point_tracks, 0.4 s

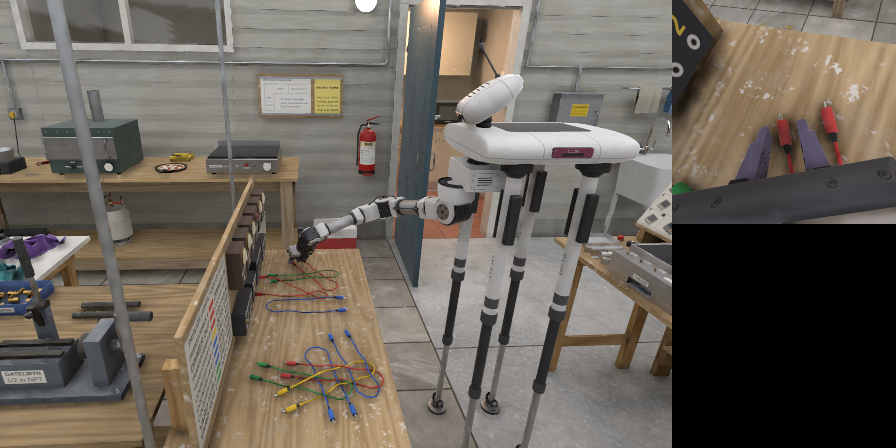R -191 167 1888, -39 52 76, 82 -18 54, 32. Base. Camera 889, 1 -93 -37
0: (301.9, 247.0, 1.796)
1: (288.3, 260.7, 1.874)
2: (298.1, 258.1, 1.902)
base: (0.000, 0.000, 0.000)

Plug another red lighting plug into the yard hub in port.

0: (301.5, 249.6, 1.804)
1: (287.9, 263.1, 1.881)
2: (297.7, 260.5, 1.909)
